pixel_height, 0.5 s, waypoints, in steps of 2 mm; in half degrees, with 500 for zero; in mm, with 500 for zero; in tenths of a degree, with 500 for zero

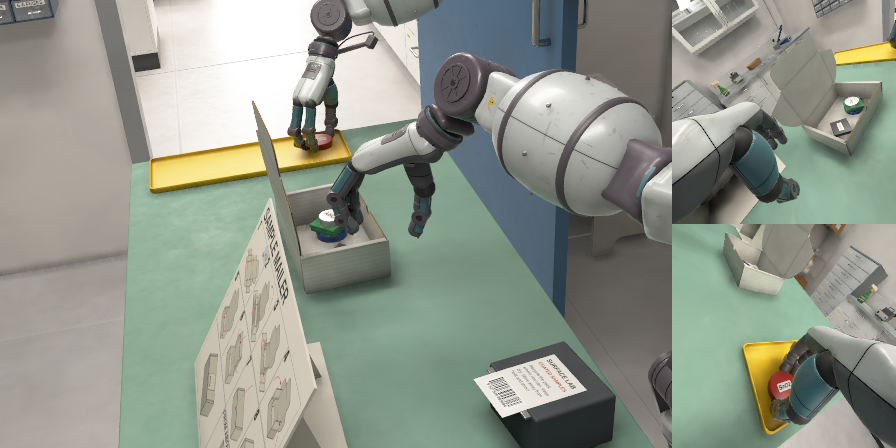R -109 791 1745, 0 100 0, -56 0 -83, 50, tips 21 20 153, 30 91 154, 5 91 154. L 11 638 1101, -9 100 3, 96 9 -25, 68, tips 21 -14 153, 30 -102 155, 6 -103 154. Base. Camera 1675, -5 50 86, 100 9 0

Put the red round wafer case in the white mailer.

R317125457500500500485t500509499i500494499m500496499 L384220519500500500501t500500500i500500500m500500500 B500500500
